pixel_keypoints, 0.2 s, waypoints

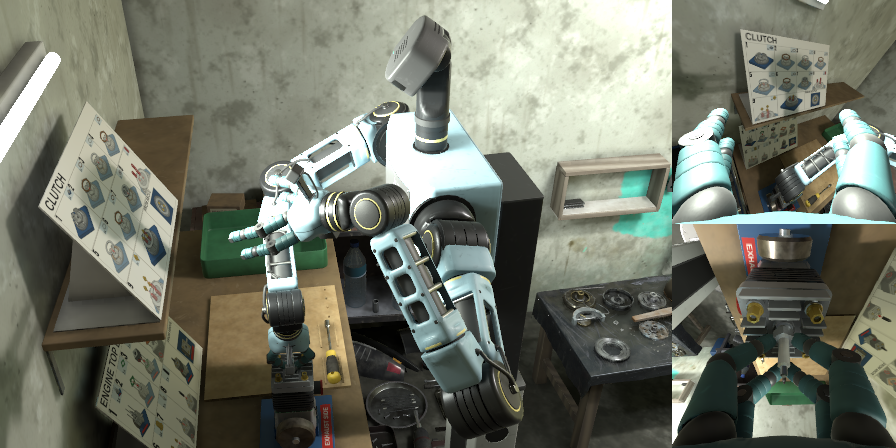R -97 284 1533, -1 57 82, -100 7 -6, 14, tips 18 -15 130, 19 15 131, -19 5 130, -19 -4 130. L -116 -13 1134, -81 3 58, 40 -69 60, 112, tips 19 66 131, 19 -66 131, -19 -66 131, -19 66 131. Base. Camera 1305, -3 -83 -55

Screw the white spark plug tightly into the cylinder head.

R449658500461696499451695502t500526486i500461473m500465472r500534471 L486482500445446500407530500 B500500500
